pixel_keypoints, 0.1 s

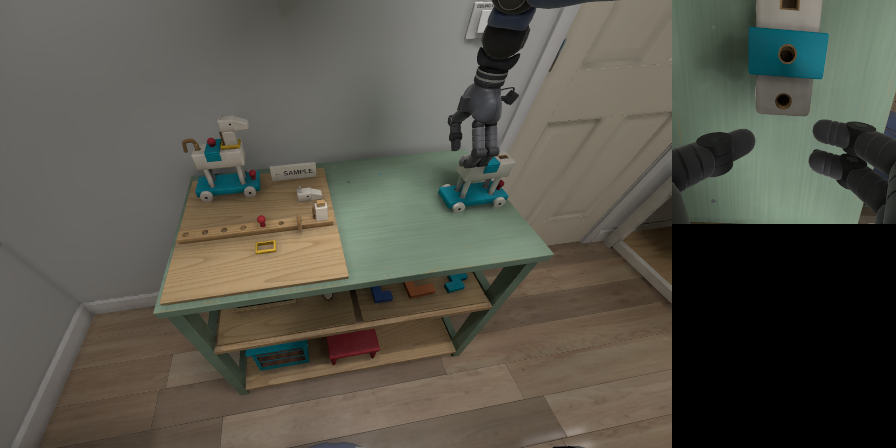R 320 -172 742, 0 70 71, 17 70 -69, 49, tips 0 -37 163, 15 34 162, -15 34 162. Camera 590, 0 -68 -73

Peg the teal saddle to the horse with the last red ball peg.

R617338496599397490608415504t500505496i500491498m500491498
